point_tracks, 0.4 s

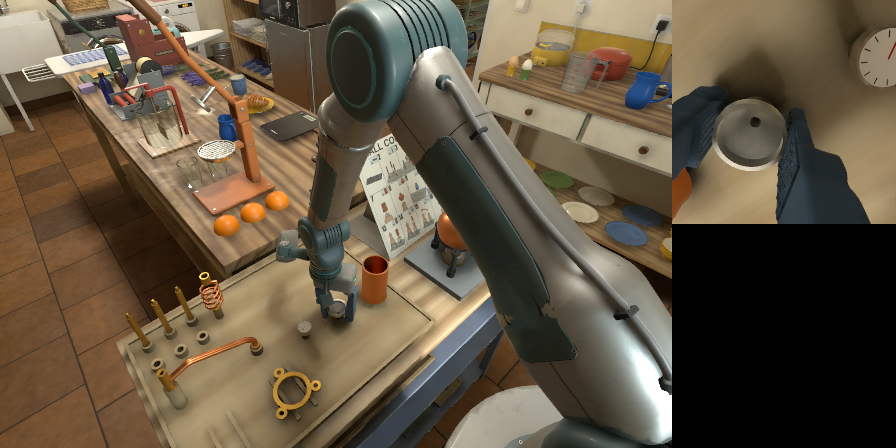R -17 197 856, 2 75 66, -97 -15 21, 39. Base. Camera 738, -3 -75 -66
0: (325.6, 274.7, 0.777)
1: (340.4, 312.1, 0.849)
2: (315.3, 306.9, 0.862)
base: (0.000, 0.000, 0.000)

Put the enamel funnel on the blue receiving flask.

0: (325.0, 266.4, 0.760)
1: (331.5, 303.5, 0.837)
2: (322.8, 301.8, 0.841)
